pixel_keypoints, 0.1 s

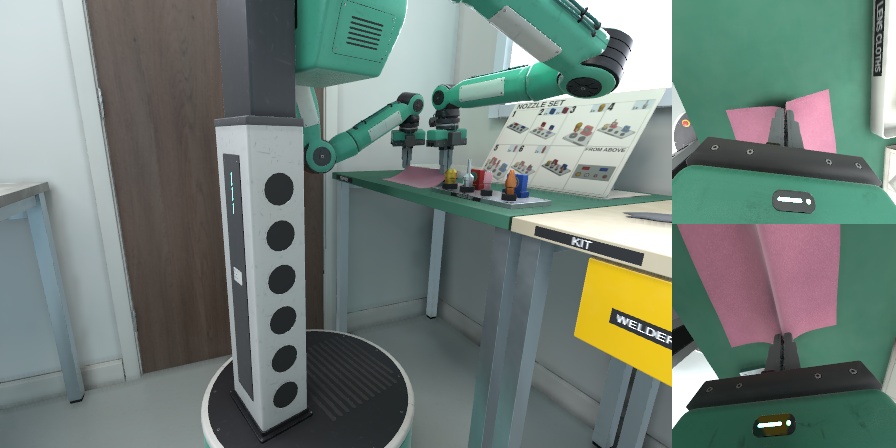R 332 -163 1031, 5 96 29, 93 -14 33, 3. L 254 -216 1225, 4 88 47, 100 -5 1, 3. Base. Camera 941, 1 -97 -24

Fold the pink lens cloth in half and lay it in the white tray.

R605339484603401489612398491 L567344487573393491564395492
